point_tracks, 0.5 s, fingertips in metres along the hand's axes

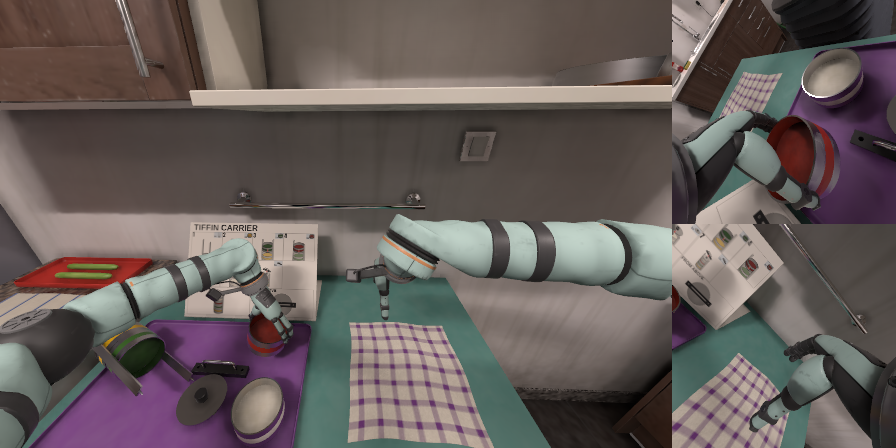R 93 146 459, 1 90 43, 4 -43 90, 81, tips 13 -10 103, 18 89 104, 3 90 105. L -171 265 568, -17 84 52, -89 -36 29, 81, tips 14 13 102, 18 -95 101, 4 -94 102. Base. Camera 576, -1 -90 -43
0: (385.6, 243.5, 0.407)
1: (384.1, 313.5, 0.414)
2: (377.1, 278.0, 0.505)
3 thumb: (0.013, -0.010, 0.103)
4 index: (0.018, 0.089, 0.104)
5 middle: (0.003, 0.090, 0.105)
10: (268.1, 295.6, 0.506)
11: (252.0, 317.8, 0.583)
12: (283.8, 337.3, 0.553)
13 thumb: (0.014, 0.013, 0.102)
14 index: (0.018, -0.095, 0.101)
15 middle: (0.004, -0.094, 0.102)
base: (0.000, 0.000, 0.000)

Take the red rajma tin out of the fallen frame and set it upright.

0: (385.4, 243.5, 0.407)
1: (384.0, 313.6, 0.414)
2: (377.0, 278.0, 0.504)
10: (267.3, 303.7, 0.511)
11: (259.3, 328.9, 0.589)
12: (293.8, 339.1, 0.563)
13 thumb: (0.013, -0.007, 0.105)
14 index: (0.016, -0.071, 0.106)
15 middle: (0.005, -0.084, 0.104)
